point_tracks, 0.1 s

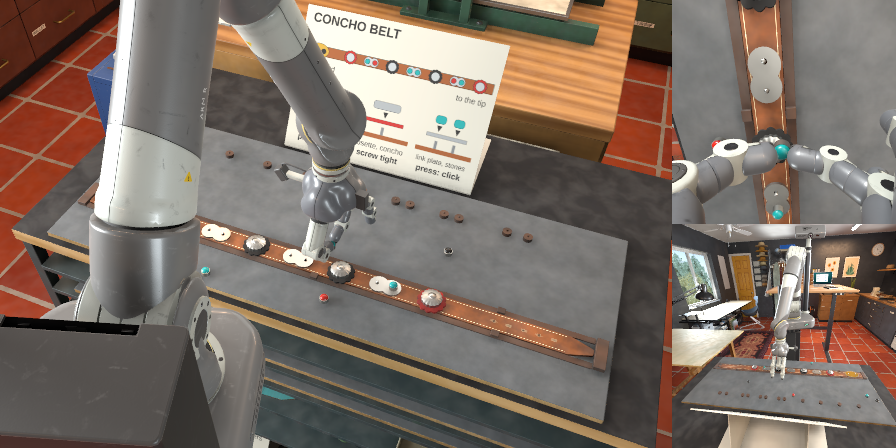R -8 35 1190, 0 68 73, 48 -64 60, 8, tips 0 -18 158, 30 95 177, 0 13 160, -30 95 176. Base. Camera 958, 1 -69 -73
0: (330.4, 194.4, 1.103)
1: (327.0, 247.8, 1.182)
2: (334.4, 237.5, 1.199)
3: (0.000, -0.018, 0.158)
4: (0.030, 0.095, 0.177)
5: (0.000, 0.013, 0.160)
6: (-0.030, 0.095, 0.176)
base: (0.000, 0.000, 0.000)

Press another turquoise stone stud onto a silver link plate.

0: (313.3, 199.3, 1.113)
1: (312.0, 250.8, 1.194)
2: (316.6, 243.2, 1.207)
3: (0.000, -0.011, 0.155)
4: (0.030, 0.095, 0.176)
5: (0.000, 0.003, 0.155)
